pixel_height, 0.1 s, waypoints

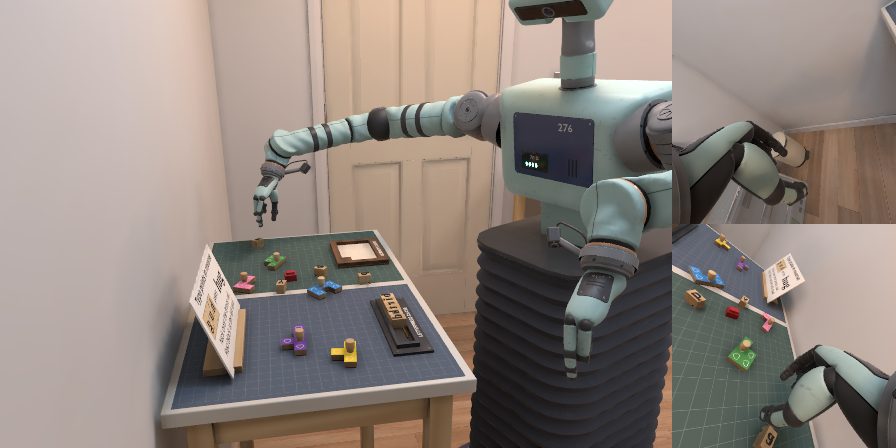R -195 405 1298, 0 100 0, -52 0 -85, 26, tips 13 13 105, 13 66 106, 5 36 62. L 289 375 565, 0 100 0, 59 0 81, 26, tips 12 -13 104, 12 -66 105, 5 -36 62. Base. Camera 497, -1 31 95, 100 4 0

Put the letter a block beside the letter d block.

R258222071500500500501t500500500i500500500m500500500 L576361121t500500500i500500500m500500499 B500500500
